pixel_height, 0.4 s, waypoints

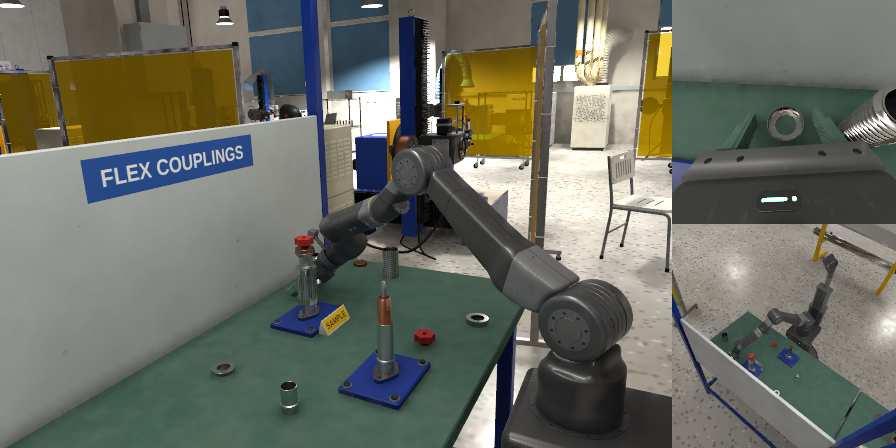R -140 553 1409, -72 64 27, 36 0 93, 80. Base. Camera 580, -1 26 97, 100 5 0

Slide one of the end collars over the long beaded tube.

R297287017500500500500 B500500500
